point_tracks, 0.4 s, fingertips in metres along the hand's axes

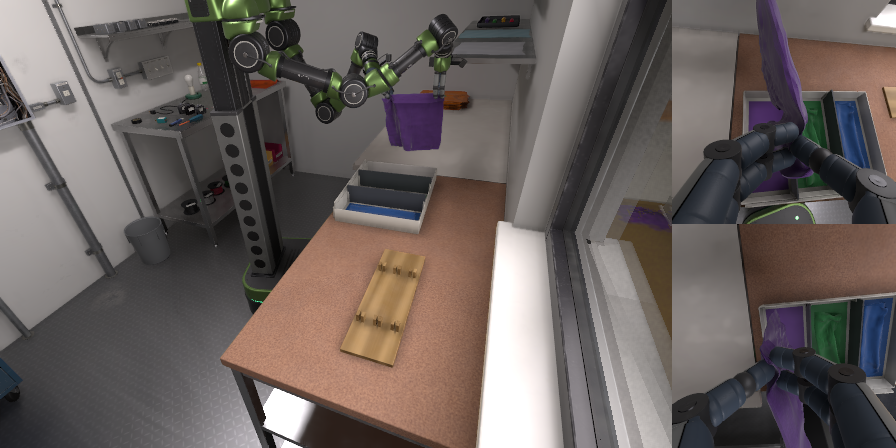R 390 -486 1327, 7 82 57, -36 55 -76, 0, tips 0 -16 143, 12 -3 143, -12 0 145. L 210 -513 1396, 54 83 14, -49 45 -75, 0, tips 0 14 142, 12 3 144, -12 3 143. Base. Camera 768, -6 -82 -57
0: (441.5, 59.9, 1.259)
1: (438.5, 93.6, 1.335)
2: (437.8, 95.0, 1.319)
3 thumb: (0.000, -0.016, 0.143)
4 index: (0.012, -0.003, 0.143)
5 middle: (-0.012, 0.000, 0.145)
10: (371.9, 67.3, 1.379)
11: (386.9, 94.6, 1.389)
12: (388.8, 93.7, 1.404)
13 thumb: (0.000, 0.014, 0.142)
14 index: (0.012, 0.003, 0.144)
15 middle: (-0.012, 0.003, 0.143)
base: (0.000, 0.000, 0.000)

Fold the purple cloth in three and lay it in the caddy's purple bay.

0: (442.6, 60.5, 1.260)
1: (439.5, 94.2, 1.335)
2: (438.8, 95.6, 1.320)
3 thumb: (0.000, 0.010, 0.129)
4 index: (0.012, -0.021, 0.132)
5 middle: (-0.012, -0.021, 0.132)
10: (372.9, 67.7, 1.380)
11: (387.9, 94.9, 1.390)
12: (389.8, 94.0, 1.405)
13 thumb: (0.000, -0.011, 0.128)
14 index: (0.012, 0.023, 0.132)
15 middle: (-0.012, 0.021, 0.132)
base: (-0.046, 0.014, -0.001)
